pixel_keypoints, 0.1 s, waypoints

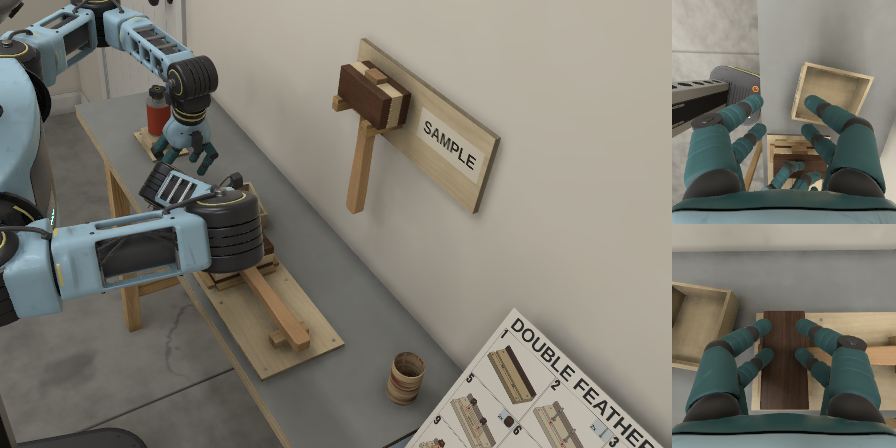R -176 21 1302, 49 37 79, 54 58 -61, 25, tips 19 -21 131, 19 20 131, -19 21 130, -19 -20 130. L -299 -112 1333, -24 63 74, 82 -27 50, 42, tips 19 29 131, 19 -29 131, -19 -29 131, -19 29 131. Base. Camera 954, 11 -77 -63

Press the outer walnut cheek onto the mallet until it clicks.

R369478499398494510419536488t500474500i500526500m500535500r500463500 L354346501364408502333419499i500500500m500500500r500500500 B500500500
